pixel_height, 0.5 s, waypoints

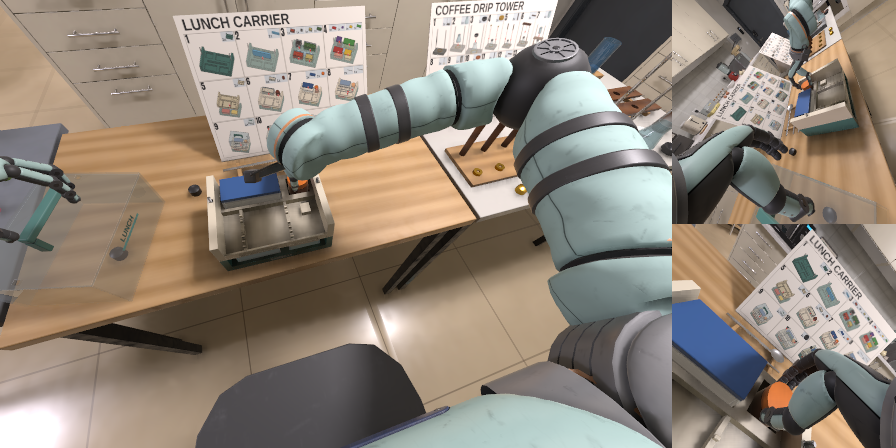R -62 412 354, -1 100 1, -19 -1 98, 34, tips 14 16 104, 15 61 105, 1 63 105. L -365 297 175, 1 100 0, -52 0 -85, 61, tips 13 -3 104, 18 -76 105, 3 -76 106. Base. Camera 509, 6 86 51, 100 -7 0

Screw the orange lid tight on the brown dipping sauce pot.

R293176096499501499501t500499500i500501500m500501500 L040212213500500500499t500500500i500500500m500500500 B500500500
